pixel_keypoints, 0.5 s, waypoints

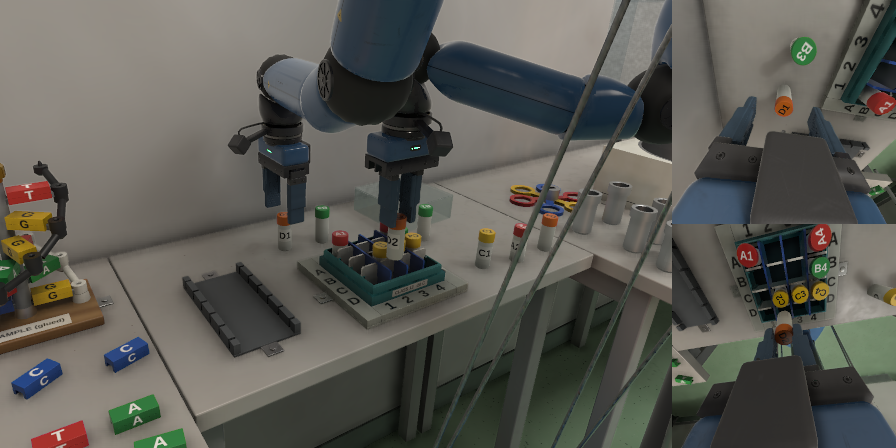R 90 -14 775, -3 91 42, 84 -21 50, 25. L -92 -29 938, -2 91 42, 55 36 -75, 75. Base. Camera 452, 3 -91 -42

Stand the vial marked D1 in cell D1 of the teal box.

R564421531552535537563531521 L446385505453488527442476483 B499500500
